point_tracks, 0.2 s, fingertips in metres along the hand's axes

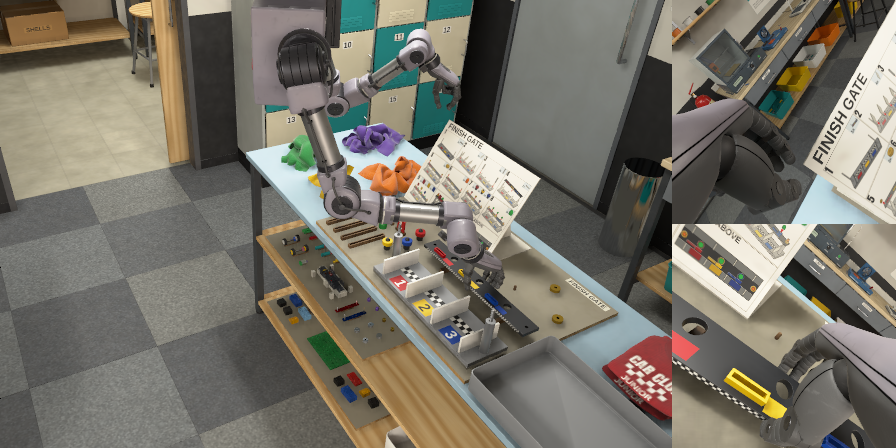R 392 162 1821, -4 82 56, 87 -25 43, 50, tips 15 15 125, 23 79 125, 5 79 125, -14 79 122, -34 75 109. L 354 -388 2142, -4 82 57, -100 -4 -2, 17, tips 15 -31 124, 22 -62 126, 5 -63 125, -11 -40 66, -27 -38 59. Base. Camera 1203, 4 -82 -57
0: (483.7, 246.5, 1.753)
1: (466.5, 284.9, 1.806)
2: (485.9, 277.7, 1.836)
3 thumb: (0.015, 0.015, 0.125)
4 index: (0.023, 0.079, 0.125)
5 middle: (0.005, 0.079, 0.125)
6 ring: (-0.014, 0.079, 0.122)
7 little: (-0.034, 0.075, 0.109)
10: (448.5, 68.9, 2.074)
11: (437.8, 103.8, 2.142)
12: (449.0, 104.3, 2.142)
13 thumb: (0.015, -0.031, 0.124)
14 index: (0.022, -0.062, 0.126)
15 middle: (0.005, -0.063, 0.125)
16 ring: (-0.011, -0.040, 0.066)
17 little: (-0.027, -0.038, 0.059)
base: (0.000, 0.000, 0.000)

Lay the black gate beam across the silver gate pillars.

0: (484.4, 244.3, 1.748)
1: (469.1, 282.1, 1.804)
2: (484.4, 276.4, 1.828)
3 thumb: (0.019, 0.060, 0.108)
4 index: (0.021, 0.052, 0.119)
5 middle: (0.005, 0.064, 0.122)
6 ring: (-0.014, 0.073, 0.121)
7 little: (-0.033, 0.073, 0.109)
10: (448.6, 68.9, 2.074)
11: (437.8, 103.8, 2.142)
12: (449.1, 104.3, 2.142)
15 middle: (0.005, -0.063, 0.126)
